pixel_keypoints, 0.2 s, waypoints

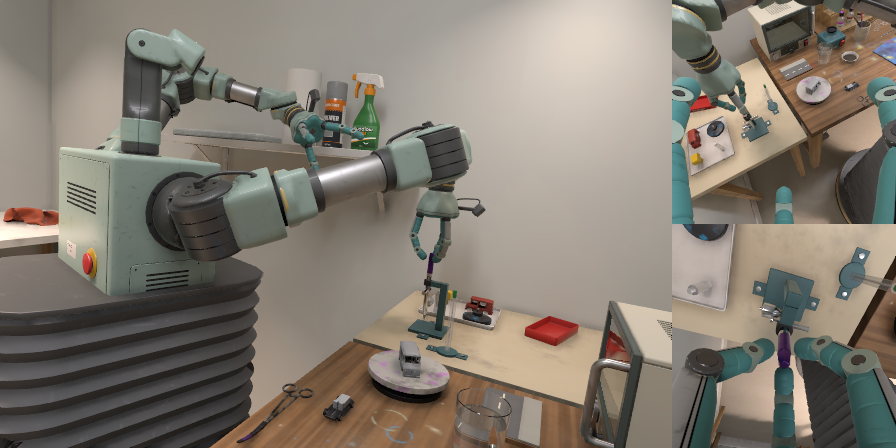R 222 71 1005, -10 98 14, -66 4 -75, 21, tips 0 -18 147, 16 9 147, -16 9 147. L -12 -170 1029, 54 63 -56, -55 -23 -80, 142, tips 0 82 147, 71 -41 147, -71 -41 147. Base. Camera 370, 9 -99 -14

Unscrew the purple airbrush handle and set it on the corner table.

R601468500601545489588543511t500500500i500500499m500500500 L469354500 B500500500
